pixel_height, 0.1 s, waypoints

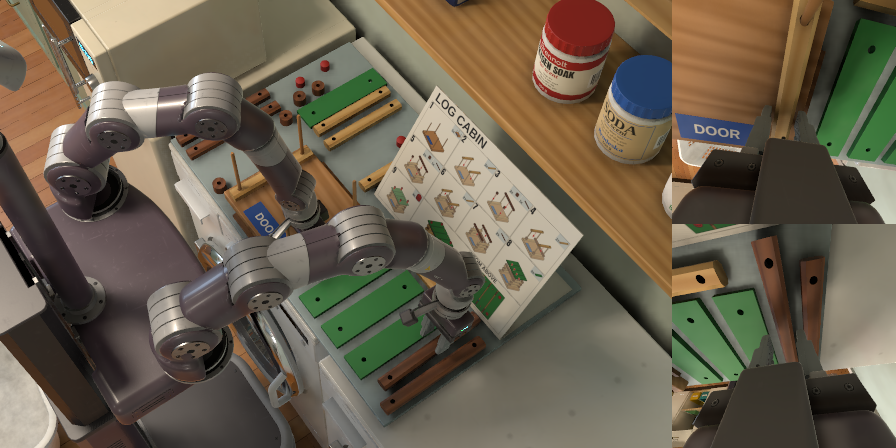R 144 1625 706, -15 98 -10, 59 1 -81, 35. L -96 1634 926, 8 99 6, 57 1 -82, 35. Base. Camera 1694, -2 86 51, 100 3 0

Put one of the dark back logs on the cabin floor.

R434344037501500499500 L311241060500499500500 B500500500
